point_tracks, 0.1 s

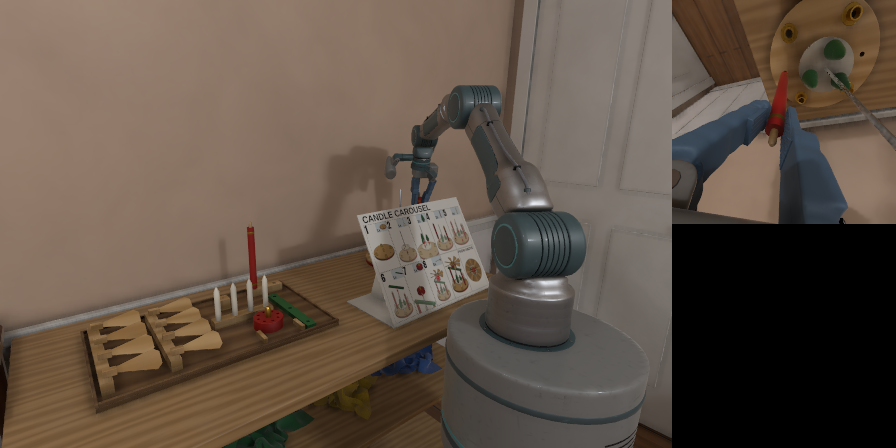R 295 -79 1472, -2 90 45, -99 3 -12, 18. Base. Camera 507, 0 -97 -25
0: (418.6, 170.7, 1.418)
1: (419.7, 201.4, 1.474)
2: (409.7, 201.7, 1.469)
base: (0.000, 0.000, 0.000)

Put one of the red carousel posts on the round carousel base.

0: (418.7, 172.1, 1.419)
1: (417.5, 202.9, 1.474)
2: (412.2, 203.0, 1.471)
